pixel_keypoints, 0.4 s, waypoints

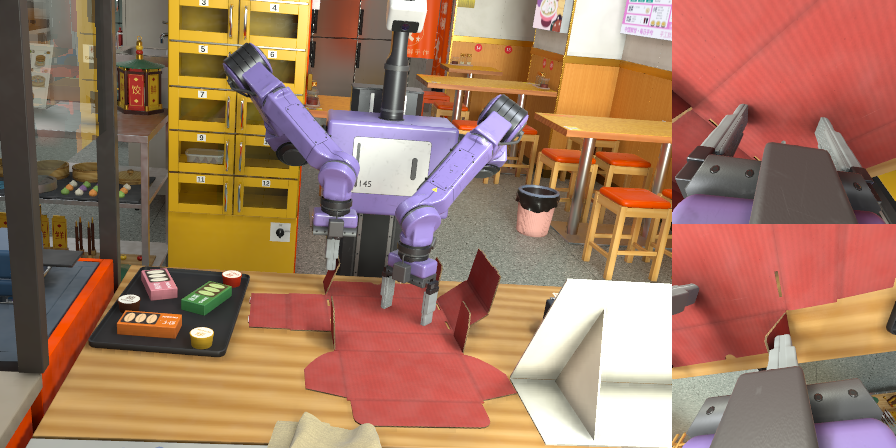R -12 87 1548, -9 94 33, -99 -5 -12, 0. L 149 183 1473, -8 94 32, -75 -27 61, 94. Base. Camera 650, 8 -94 -32

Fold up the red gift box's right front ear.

R510514512510588511501588511 L575556502547620504592649501 B500500500
